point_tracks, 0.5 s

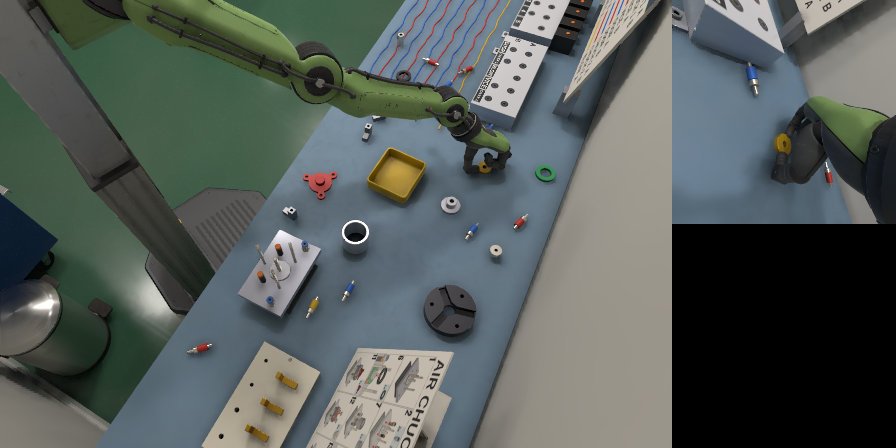R 346 -122 1110, 11 74 66, 98 -18 4, 15, tips 17 25 107, 18 66 108, 6 44 68, -10 41 60. Base. Camera 933, -5 -48 -88
0: (489.8, 125.1, 1.030)
1: (477.0, 171.9, 1.109)
2: (491.8, 169.2, 1.110)
3: (0.017, 0.025, 0.107)
4: (0.018, 0.066, 0.108)
5: (0.006, 0.044, 0.068)
6: (-0.010, 0.041, 0.060)
base: (0.000, 0.000, 0.000)

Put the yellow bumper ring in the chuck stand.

0: (493.3, 114.9, 1.001)
1: (480.6, 163.5, 1.080)
2: (494.4, 161.0, 1.081)
3: (0.017, 0.026, 0.106)
4: (0.018, 0.062, 0.106)
